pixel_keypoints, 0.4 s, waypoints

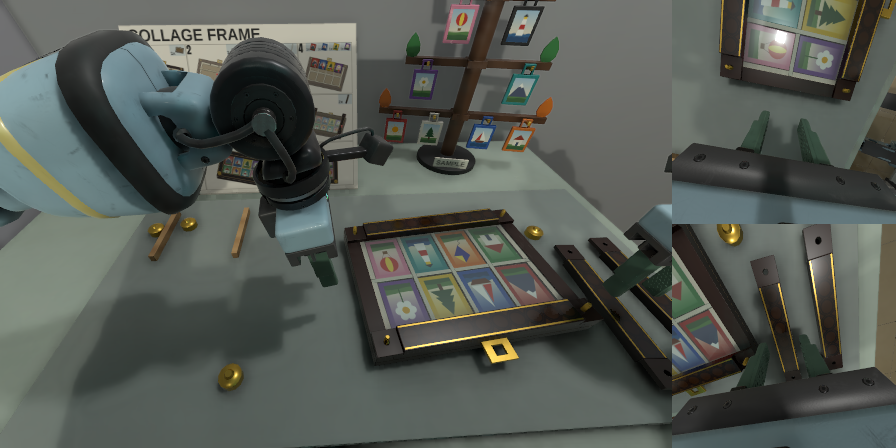R 391 80 353, 1 71 71, 100 -1 0, 43. L -13 48 351, 19 68 70, 12 69 -71, 40. Base. Camera 373, 0 -71 -70

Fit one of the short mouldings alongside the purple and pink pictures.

R868505534767599524814599525 L360399640396531614402487602 B500500500
